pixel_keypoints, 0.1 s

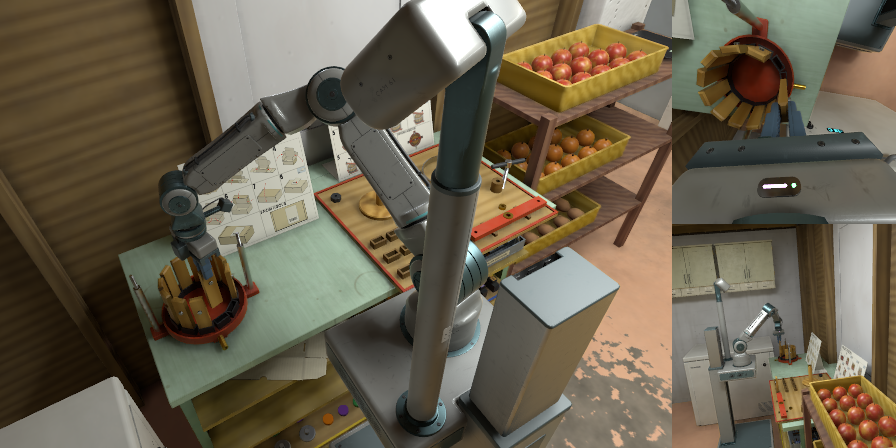R -294 106 1074, 5 74 67, 71 45 -54, 11. Base. Camera 1005, -5 -74 -67

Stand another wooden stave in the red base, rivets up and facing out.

R361532528370584523376591529 B500500500
